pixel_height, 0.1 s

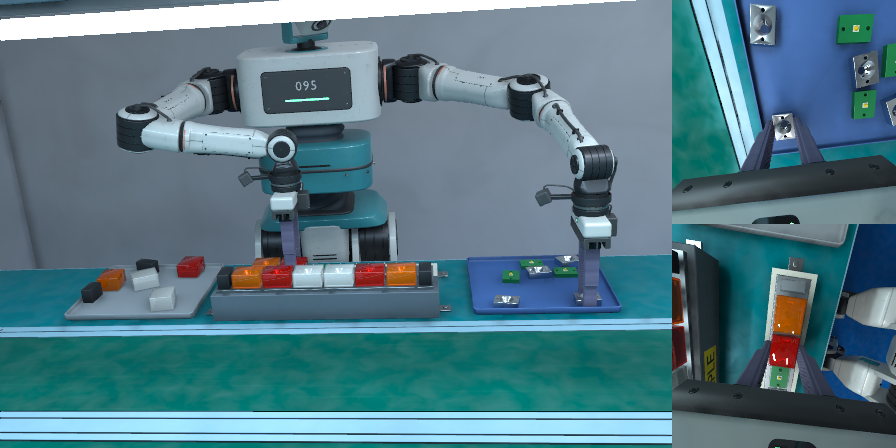R -136 619 1540, 0 100 0, 11 0 99, 45. L 433 638 1324, 0 100 -1, 10 1 99, 33. Base. Camera 659, -2 33 94, 100 7 0

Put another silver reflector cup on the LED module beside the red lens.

R292263033500500500490 L586294020500500500467 B500500500
